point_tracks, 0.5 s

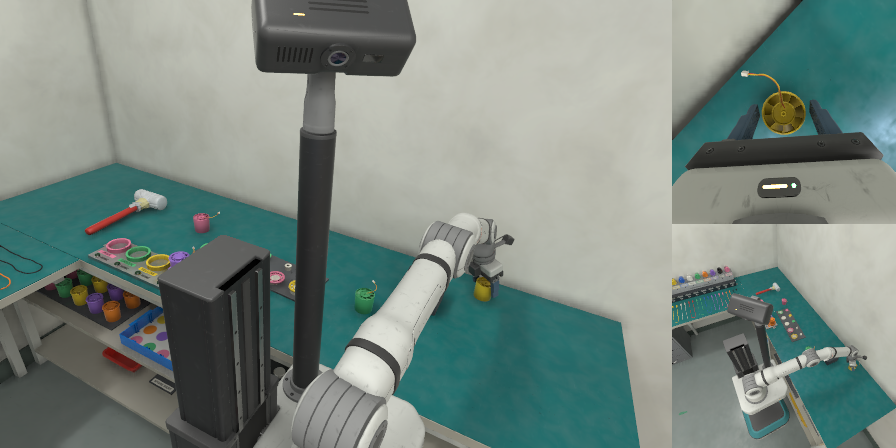R 463 191 1304, 26 76 59, 42 47 -78, 72. Base. Camera 807, 7 -87 -48
0: (482.3, 256.7, 1.233)
1: (474.1, 276.0, 1.340)
2: (494.8, 293.3, 1.268)
base: (0.000, 0.000, 0.000)

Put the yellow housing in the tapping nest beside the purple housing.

0: (482.3, 256.7, 1.233)
1: (476.7, 278.2, 1.330)
2: (491.8, 290.9, 1.278)
